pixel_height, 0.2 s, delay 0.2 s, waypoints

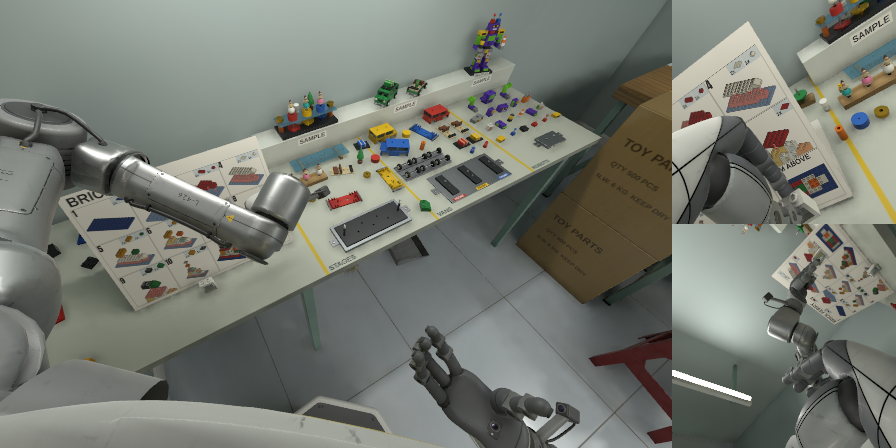R 165 369 73, -25 -95 18, -75 31 58, 104, tips 9 -10 133, 25 112 135, 7 113 135, -11 113 131. L -143 562 415, 0 100 1, 64 0 -77, 2, tips 16 -36 134, 17 -61 136, 7 -48 68, -11 -46 61. Base. Camera 702, 0 80 61, 100 0 0

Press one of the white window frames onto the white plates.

R478366334501500500500t500500500i500500500m500500500r500500500 L263209186500505501498t505462482i508536479m500500500r500500500 B500500500
